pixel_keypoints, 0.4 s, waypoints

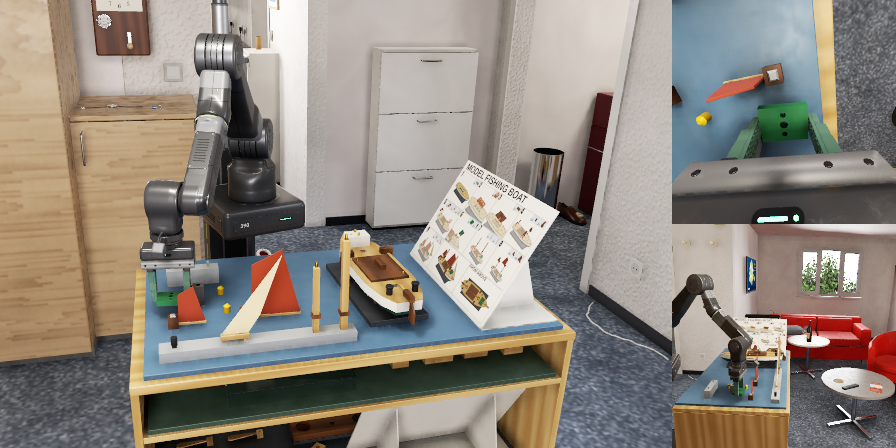R -364 156 1410, -3 94 35, -99 2 -15, 57. Base. Camera 713, 3 -94 -35

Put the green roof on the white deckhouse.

R388472530405546529375548529 B500500500
